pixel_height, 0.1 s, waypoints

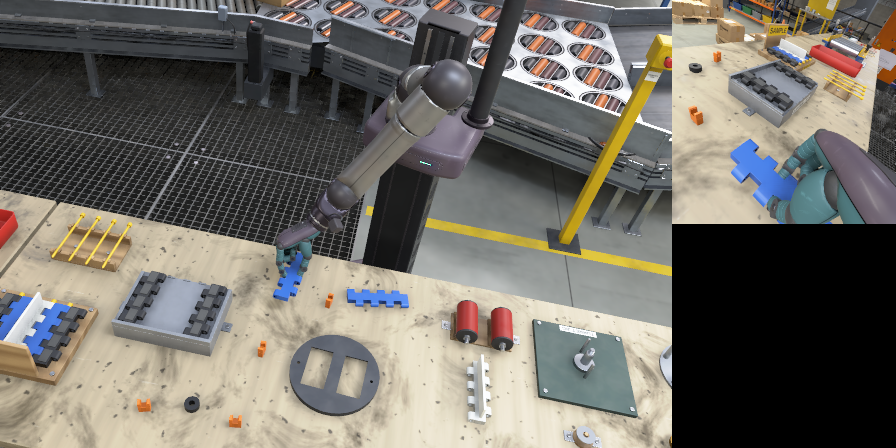R 13 1103 984, 2 95 -32, -100 0 -9, 11, tips 15 26 124, 15 61 125, 7 44 64, -10 40 58, -21 40 52. Base. Camera 1163, 8 68 73, 99 -11 0

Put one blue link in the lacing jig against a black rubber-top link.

R277268085501500499489t501514497i502488495m500501499r501499500l501500500 B500501500
